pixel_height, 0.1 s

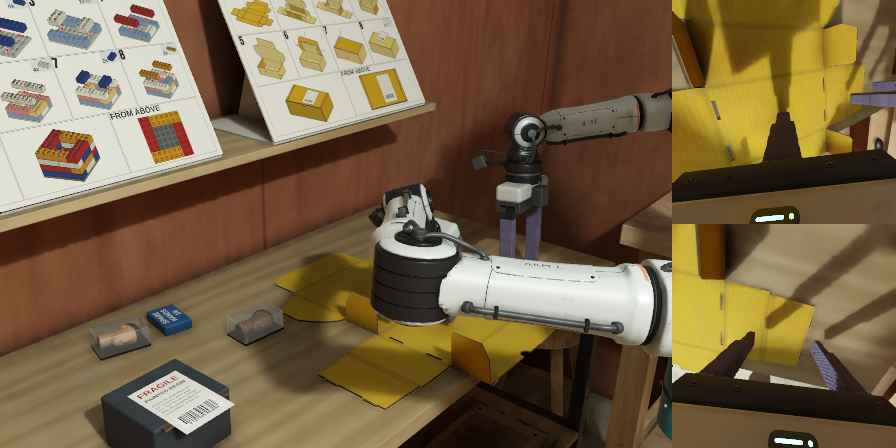R 355 583 1257, 4 99 -11, 61 6 79, 100. L 192 586 1074, 33 87 38, 57 -50 65, 0. Base. Camera 618, 0 37 93, 100 -1 0

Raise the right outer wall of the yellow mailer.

R518267029 L446315027 B500500500
